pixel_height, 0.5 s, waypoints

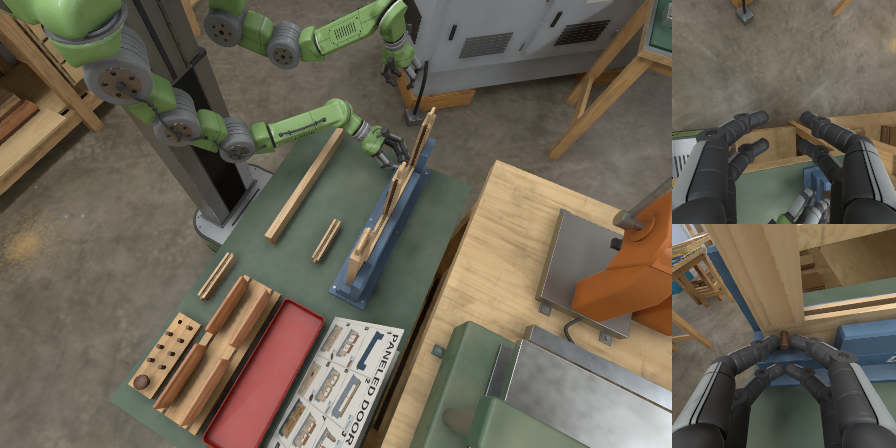R 219 907 646, 81 49 -31, -44 18 -88, 9, tips 19 -12 147, 18 13 147, -18 9 146, -18 -7 146. L 225 803 886, 34 94 10, 82 -25 -51, 34, tips 19 25 146, 18 -25 146, -18 -26 147, -18 25 147. Base. Camera 972, 1 91 42, 100 -1 0

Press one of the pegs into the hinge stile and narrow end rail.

R397158065499500499506t500497500i500502500m500507501r500493501 L403079169500500500499t500500500i500500500m500500500 B500500500
